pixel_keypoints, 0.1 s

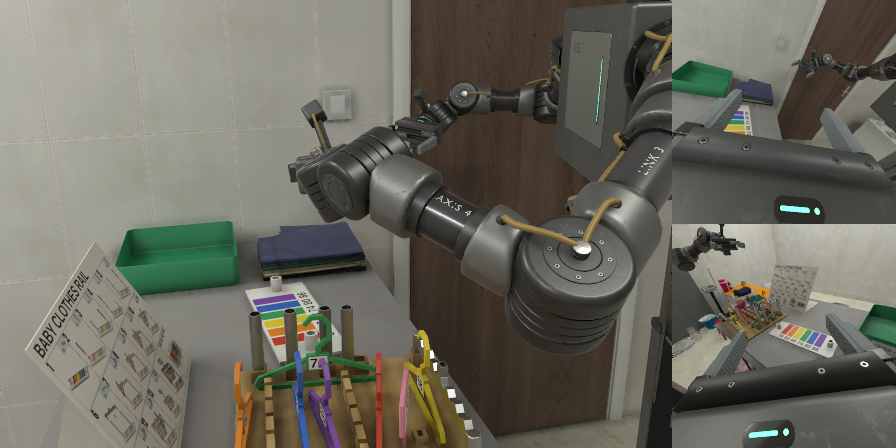R 152 -192 1535, -58 42 -70, -82 -25 52, 110. L 8 -95 960, 4 -22 97, 99 -13 -7, 110. Base. Camera 1472, -3 -95 -30

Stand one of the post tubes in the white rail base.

R584358496577387503544376490 L500423499546397499461415499 B500500500
